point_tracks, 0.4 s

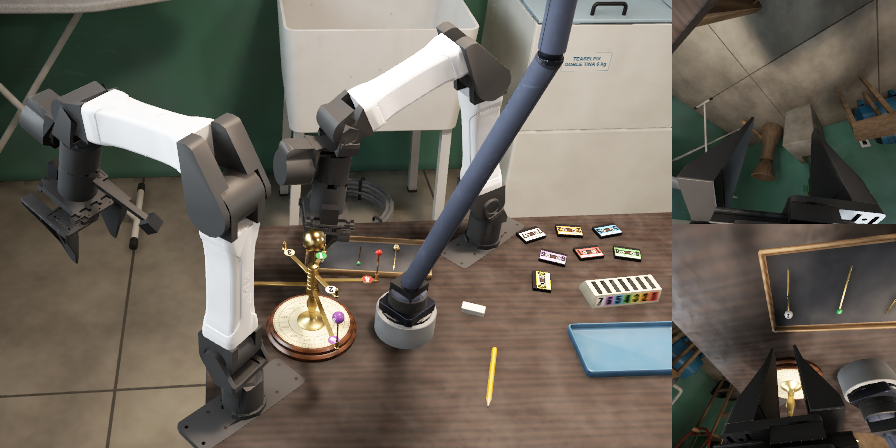R -32 34 1432, -13 89 45, 99 7 15, 25. L -372 30 1255, -28 64 72, -57 49 -66, 75. Camera 946, 4 -80 -59
0: (325.5, 180.4, 1.379)
1: (304.2, 241.5, 1.429)
2: (329.5, 243.2, 1.435)
10: (99.3, 190.6, 1.169)
11: (69.5, 258.5, 1.223)
12: (116.9, 227.5, 1.286)

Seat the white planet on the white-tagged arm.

0: (323.1, 189.2, 1.390)
1: (306.7, 244.1, 1.459)
2: (331.3, 242.5, 1.468)
10: (99.3, 190.4, 1.169)
11: (69.5, 258.3, 1.224)
12: (117.0, 227.4, 1.286)
